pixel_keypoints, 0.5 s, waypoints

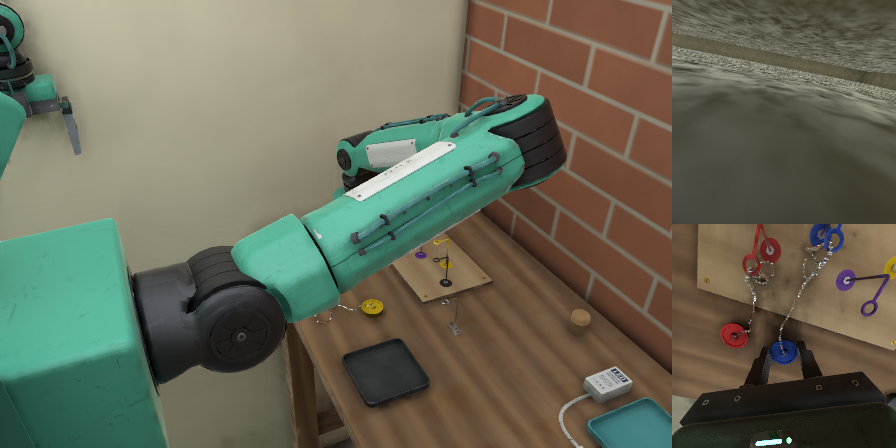R 52 47 1152, 3 84 55, 77 33 -55, 38. L -495 -118 955, 3 83 55, 93 -23 30, 110. Camera 709, -3 -83 -55

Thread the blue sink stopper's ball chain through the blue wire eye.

R525467508516535507535551508 L179289500244382500160404500
